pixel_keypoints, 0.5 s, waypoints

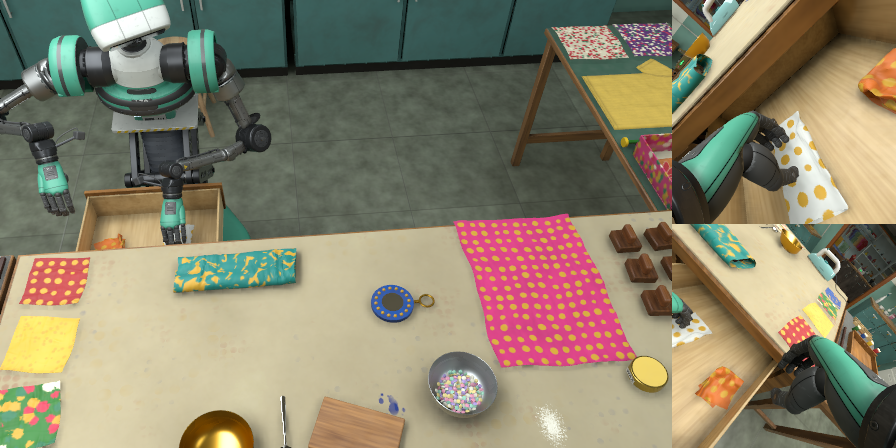R -777 -57 1808, -2 66 75, 36 70 -61, 32, tips 15 23 124, 21 70 126, 4 71 125, -13 72 122, -28 73 109. L -524 40 1991, -2 66 75, -3 -75 66, 40, tips 15 -20 125, 21 -74 125, 4 -74 125, -12 -75 122, -28 -77 109. Base. Camera 2270, 1 -66 -75

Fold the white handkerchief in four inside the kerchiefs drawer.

R221425500233459501235481498t500500500i500500500m500500500r500500500l500500500 L331489511339514512337538509t500500500i500500500m500500500r500500500l500500500 B500500500
